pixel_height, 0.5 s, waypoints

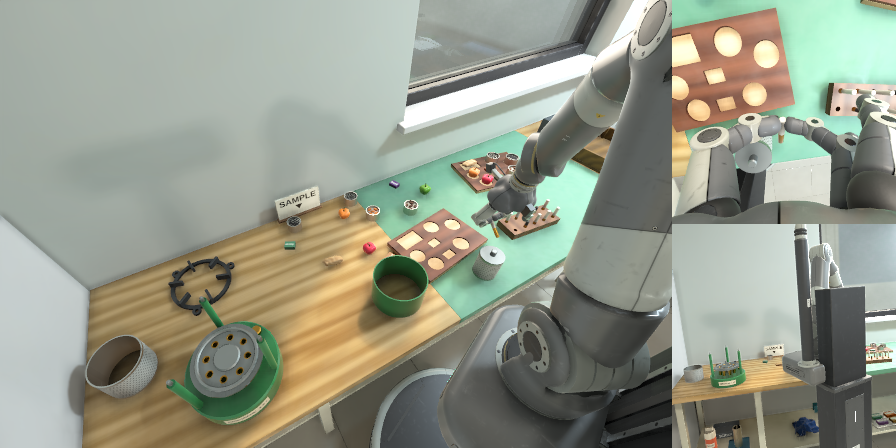R 428 646 622, -1 97 25, 94 -8 34, 3, tips 0 -16 158, 30 101 173, 0 10 160, -30 101 173. Camera 767, -3 72 69, 100 4 0

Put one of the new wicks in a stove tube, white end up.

R501212136528507513497t500504498i500493502m500494497r500493502
